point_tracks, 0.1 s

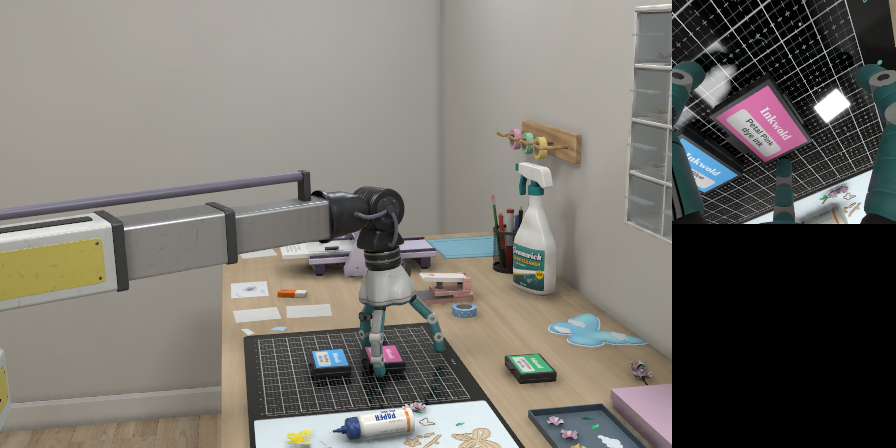R 99 214 1394, 14 97 19, 58 8 -81, 133, tips 0 -78 145, 63 37 147, -62 36 147. Camera 548, -3 -97 -22
0: (385.0, 282.0, 1.371)
1: (366.3, 341.9, 1.456)
2: (424.4, 360.4, 1.331)
3: (0.000, -0.078, 0.145)
4: (0.063, 0.037, 0.147)
5: (-0.062, 0.036, 0.147)

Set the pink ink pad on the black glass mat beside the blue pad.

0: (372.4, 281.1, 1.368)
1: (368.0, 342.1, 1.452)
2: (421.7, 352.3, 1.331)
3: (0.000, -0.067, 0.148)
